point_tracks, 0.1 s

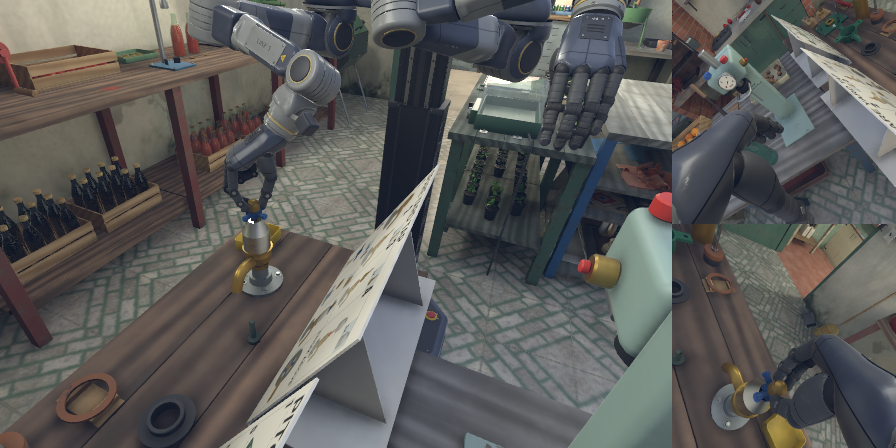R -148 -40 683, -3 83 56, -97 10 -20, 12, tips 14 33 124, 23 61 125, 6 58 124, -11 43 56, -22 42 51. L 301 -141 534, -3 83 56, 41 -50 76, 96, tips 15 12 123, 21 -106 124, 4 -106 125, -13 -107 122, -28 -104 102. Base. Camera 546, 4 -83 -56
0: (245.7, 137.1, 0.615)
1: (261.7, 199.9, 0.686)
2: (243.4, 201.5, 0.679)
3: (0.014, 0.033, 0.124)
4: (0.023, 0.061, 0.125)
5: (0.006, 0.058, 0.124)
6: (-0.011, 0.043, 0.056)
7: (-0.022, 0.042, 0.051)
10: (583.5, 27.7, 0.467)
11: (548.5, 111.6, 0.578)
12: (550.5, 136.4, 0.489)
13: (0.015, 0.012, 0.123)
14: (0.021, -0.106, 0.124)
15: (0.004, -0.106, 0.125)
16: (-0.013, -0.107, 0.122)
17: (-0.028, -0.104, 0.102)
base: (0.000, 0.000, 0.000)

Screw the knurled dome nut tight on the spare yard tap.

0: (245.9, 138.0, 0.614)
1: (257.5, 202.4, 0.680)
2: (247.1, 200.7, 0.683)
3: (0.020, 0.057, 0.115)
4: (0.021, 0.048, 0.120)
5: (0.005, 0.051, 0.121)
7: (-0.021, 0.042, 0.051)
10: (583.6, 28.0, 0.466)
11: (548.5, 111.8, 0.578)
12: (550.5, 136.8, 0.489)
